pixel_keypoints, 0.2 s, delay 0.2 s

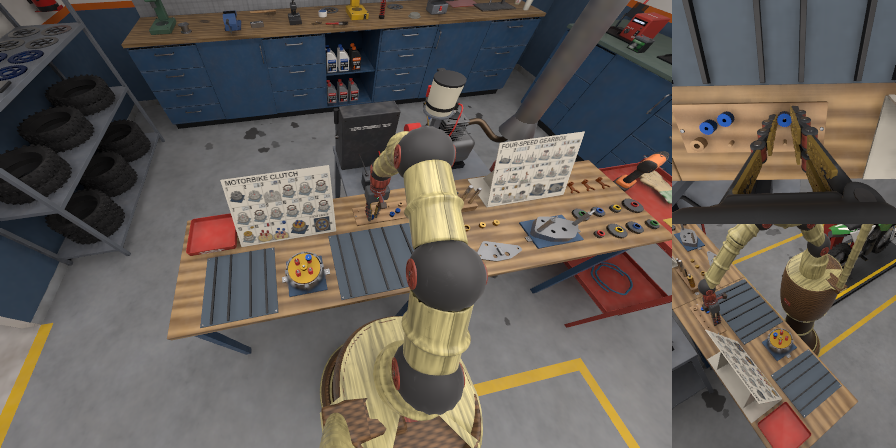R 167 -43 1114, 0 56 83, -98 18 -12, 21. Base. Camera 926, 0 -56 -83

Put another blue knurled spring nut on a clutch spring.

R535454436533479442528483441
